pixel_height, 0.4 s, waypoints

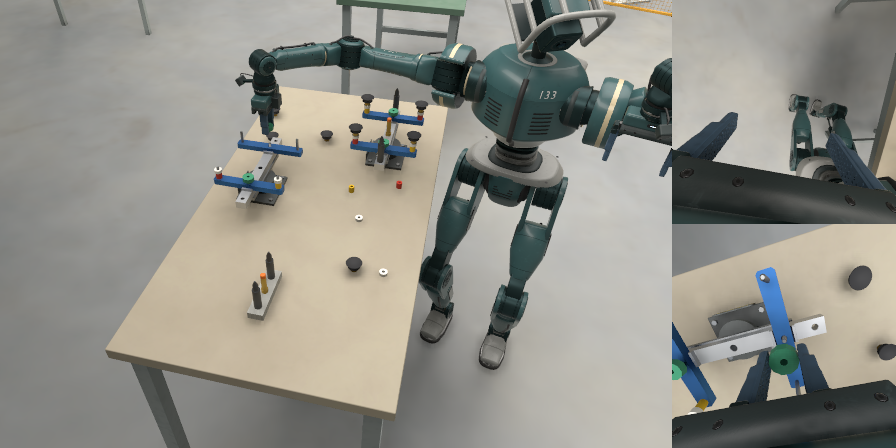R -202 896 1431, -1 100 1, 27 0 96, 33. L 678 721 1010, 0 100 0, -87 0 49, 110. Base. Camera 1065, 0 67 74, 100 -1 0

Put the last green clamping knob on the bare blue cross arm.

R267130155500500500467
